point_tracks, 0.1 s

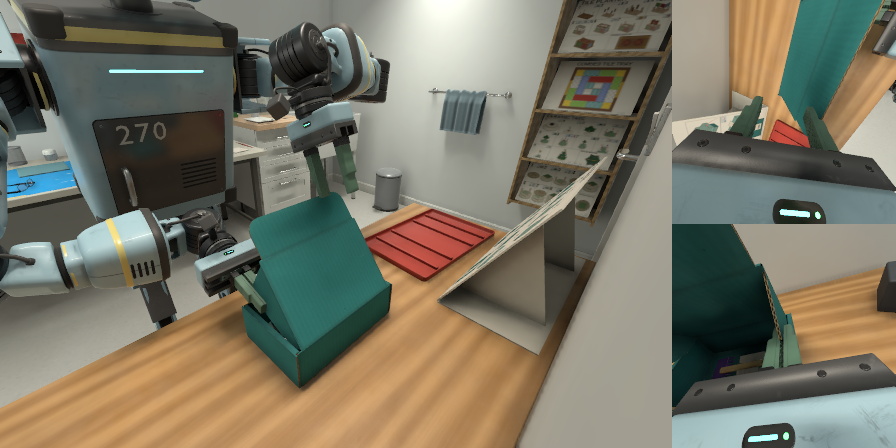R -117 125 492, 68 53 -50, -71 33 -62, 2. L 1 -60 507, 27 94 20, -67 4 74, 58. Base. Camera 442, 1 -89 -45
0: (224.7, 257.0, 0.551)
1: (268.3, 297.6, 0.499)
2: (256.5, 304.4, 0.485)
10: (315.0, 113.2, 0.483)
11: (320.6, 189.5, 0.536)
12: (352.4, 183.4, 0.478)
base: (0.000, 0.000, 0.000)

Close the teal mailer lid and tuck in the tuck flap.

0: (224.6, 257.2, 0.552)
1: (267.7, 297.9, 0.498)
2: (256.9, 304.1, 0.485)
10: (303.3, 119.6, 0.472)
11: (309.9, 197.1, 0.525)
12: (342.4, 191.3, 0.465)
